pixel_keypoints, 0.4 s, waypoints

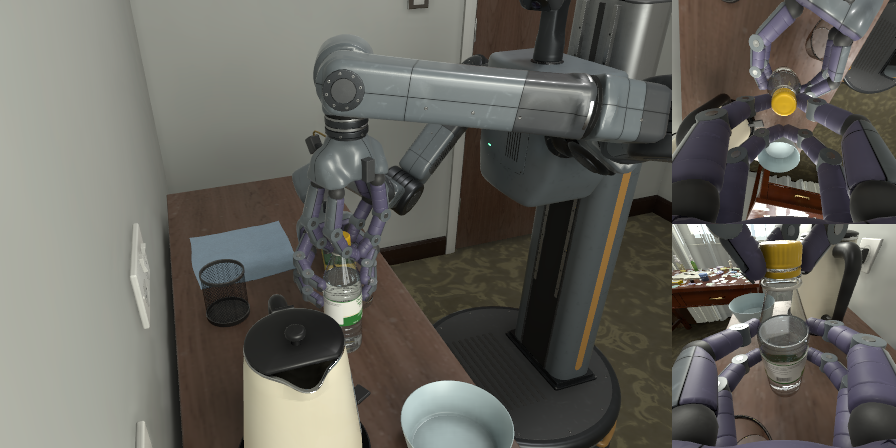R 10 105 885, 19 71 -68, -98 12 -15, 52, tips 22 -36 175, 22 36 175, -22 38 175, -22 -38 176. L 20 31 821, 3 87 49, 81 -31 50, 24, tips 24 21 176, 22 -22 175, -22 -7 174, -22 6 174. Camera 640, -3 -87 -49

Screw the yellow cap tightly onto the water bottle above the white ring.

R491515500522589500488596501t500515496i502478494m502476494r502525493 L510421498520524493503532504t498477490i502532485m500529483r500471483
